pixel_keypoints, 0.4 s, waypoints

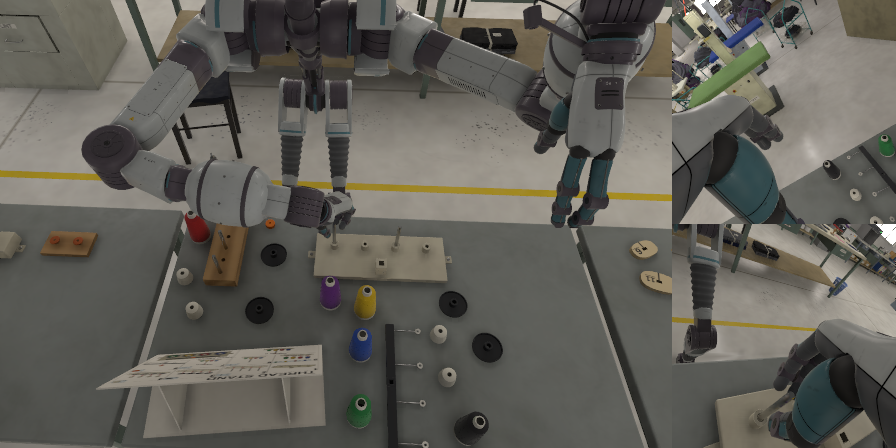R -8 9 1186, 0 58 82, 68 -60 42, 27, tips 22 35 153, 33 82 154, 9 82 154. L 327 -68 642, -1 58 82, 5 -82 58, 119, tips 21 14 152, 30 -130 154, 6 -130 154. Base. Camera 1850, 0 -58 -81

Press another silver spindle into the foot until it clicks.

R496454484490505483503488487t500500500i500501500m500501500 L755337500704381500727485500 B501500500
